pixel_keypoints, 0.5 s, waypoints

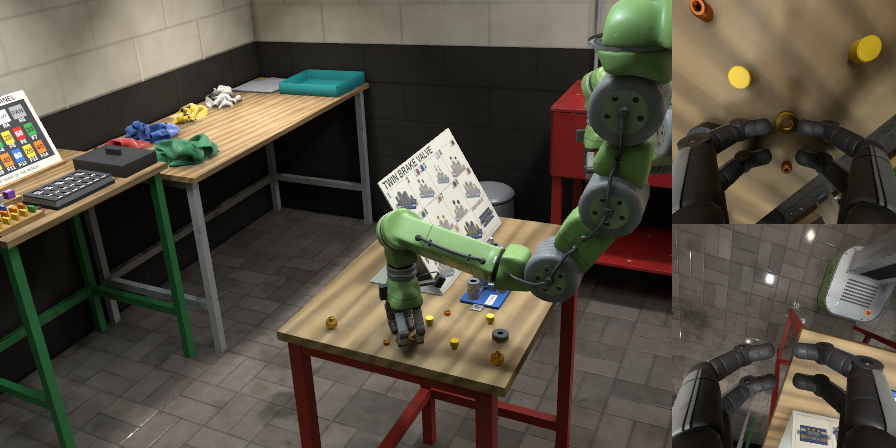R 680 -118 1955, 8 91 41, -23 42 -88, 16, tips 19 -16 131, 18 16 131, -18 16 131, -18 -17 131. L 147 240 1571, 9 91 41, 18 39 -90, 25, tips 18 20 130, 18 -20 131, -18 -20 131, -18 20 131. Base. Camera 882, -9 -91 -41

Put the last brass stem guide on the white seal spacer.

R759366500756428500757435500t500500500i500500500m500501500r500500500 L565597501570677504566664499t500497498i500507497m500507497r500493497 B500500500
